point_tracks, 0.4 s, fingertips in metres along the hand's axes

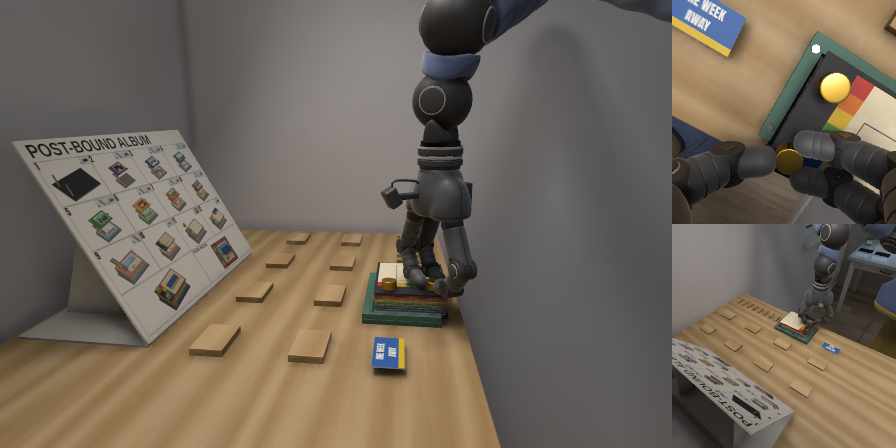R 143 95 663, 2 97 23, -32 -22 92, 11, tips 0 -17 158, 15 17 160, -15 16 159. Base. Camera 295, -1 -97 -23
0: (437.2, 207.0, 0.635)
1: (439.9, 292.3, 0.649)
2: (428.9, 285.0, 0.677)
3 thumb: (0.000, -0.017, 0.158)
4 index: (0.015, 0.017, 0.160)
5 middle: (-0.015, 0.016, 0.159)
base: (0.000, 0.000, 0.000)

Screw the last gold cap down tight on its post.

0: (435.7, 207.4, 0.635)
1: (431.1, 291.3, 0.654)
2: (434.8, 286.6, 0.672)
3 thumb: (0.000, -0.013, 0.156)
4 index: (0.015, 0.012, 0.158)
5 middle: (-0.015, 0.012, 0.158)
